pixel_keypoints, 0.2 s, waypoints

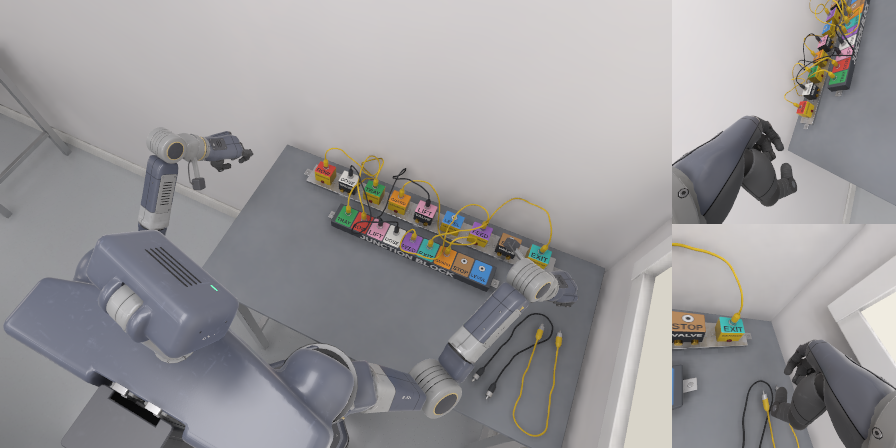R 509 175 1125, 8 53 84, 94 -31 10, 10, tips 17 29 106, 17 65 108, 7 43 74, -10 40 66, -21 39 60. L -273 -162 1254, 0 24 97, -91 40 -10, 10, tips 17 -29 106, 17 -65 108, 6 -43 74, -10 -40 66, -22 -39 60. Base. Camera 1236, -3 -49 -87

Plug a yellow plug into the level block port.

R725590492700618498714613497t500499500i500500500m500501501r500501499l500501499 L389383500392414500405405500t499500500i500500499m500500501r500500500l501499499 B500499500
